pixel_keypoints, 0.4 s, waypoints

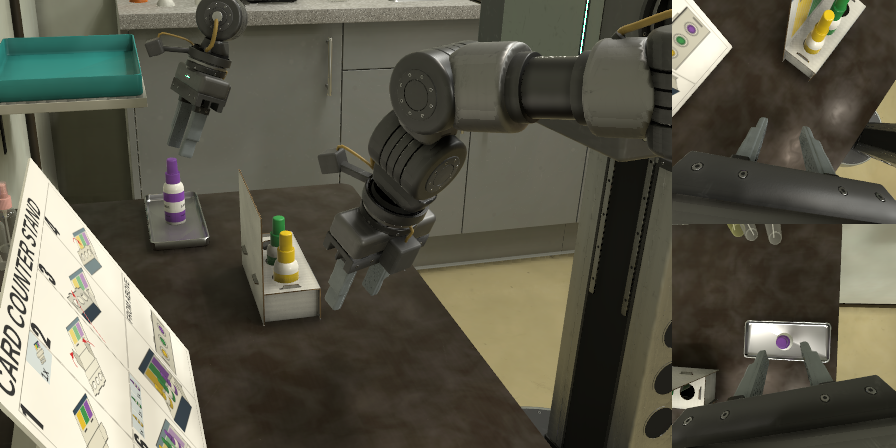R -246 -126 1325, -34 92 21, -49 -36 79, 45. L 21 75 951, -28 70 66, 77 -25 59, 45. Camera 1315, 2 -91 -41

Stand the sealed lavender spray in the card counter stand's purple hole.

R364300504 L551485500
